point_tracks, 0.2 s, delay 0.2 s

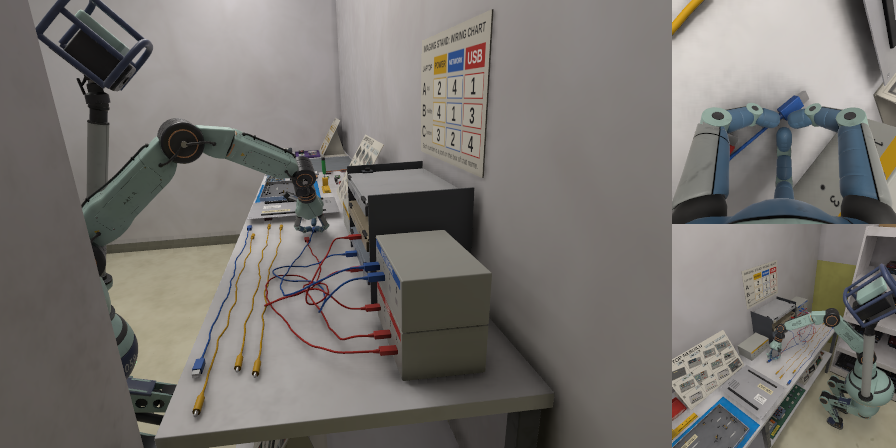R -76 16 1375, 10 67 74, 88 -40 25, 11, tips 0 -14 131, 12 7 131, -12 7 131. Base. Camera 448, -6 -95 -31
0: (307.7, 202.9, 1.287)
1: (308.7, 229.6, 1.371)
2: (317.0, 225.9, 1.379)
3: (0.000, -0.014, 0.131)
4: (0.012, 0.007, 0.131)
5: (-0.012, 0.007, 0.131)
base: (0.000, 0.000, 0.000)

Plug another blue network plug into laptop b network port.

0: (307.6, 205.6, 1.291)
1: (308.3, 232.1, 1.376)
2: (317.1, 228.2, 1.384)
3: (0.000, -0.015, 0.132)
4: (0.013, 0.008, 0.132)
5: (-0.013, 0.008, 0.132)
